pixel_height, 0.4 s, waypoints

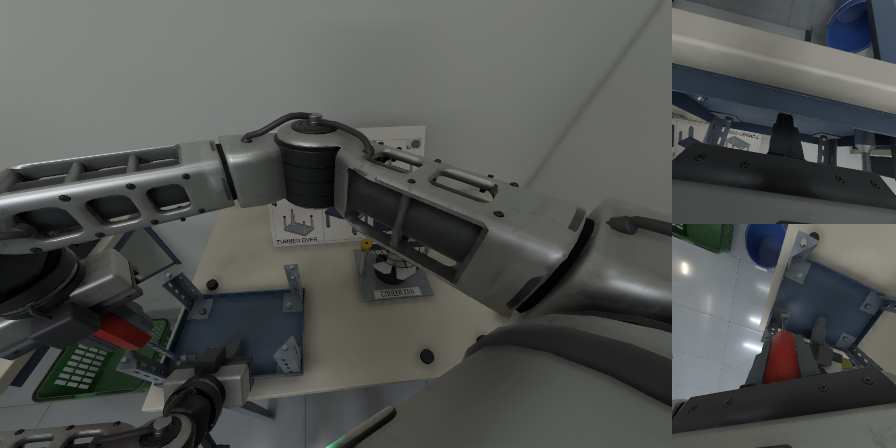R -287 323 109, -1 100 0, 78 0 62, 29. L -194 481 135, -5 70 72, -100 0 -7, 0. Base. Head -26 46. Camera 500, 0 72 70, 100 0 0

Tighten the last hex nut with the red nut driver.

R127330177499597499471 L236346015499500500500 B500500500 E499499
